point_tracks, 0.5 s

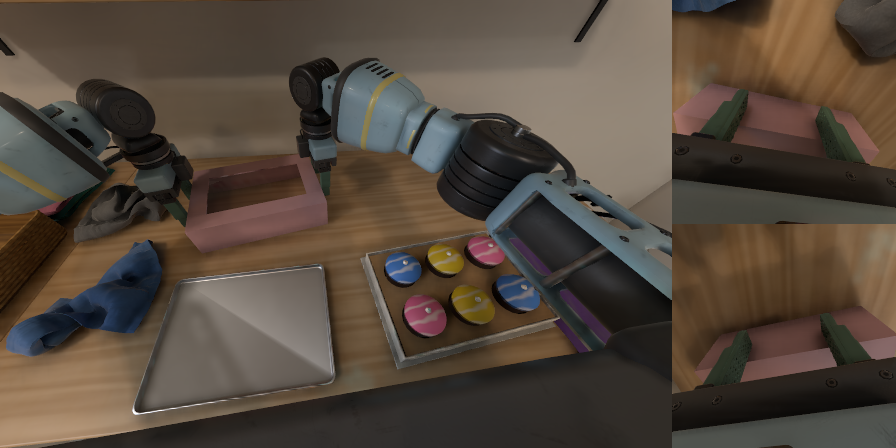R -38 -110 551, -2 64 77, 30 74 -61, 77. L -323 -37 493, 1 64 76, -30 -73 62, 76. Base. Head -8 50. Camera 407, 0 -64 -77
0: (317.2, 131.9, 0.459)
1: (314.6, 166.8, 0.581)
2: (324.7, 191.2, 0.522)
10: (153.9, 159.2, 0.401)
11: (190.2, 192.2, 0.523)
12: (185.6, 222.0, 0.463)
base: (0.000, 0.000, 0.000)
head: (-0.140, 0.873)

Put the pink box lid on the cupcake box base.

0: (315.7, 130.4, 0.455)
1: (313.3, 165.8, 0.577)
2: (323.6, 190.2, 0.518)
10: (154.2, 157.0, 0.398)
11: (190.8, 190.6, 0.520)
12: (186.5, 220.4, 0.461)
head: (-0.142, 0.873)
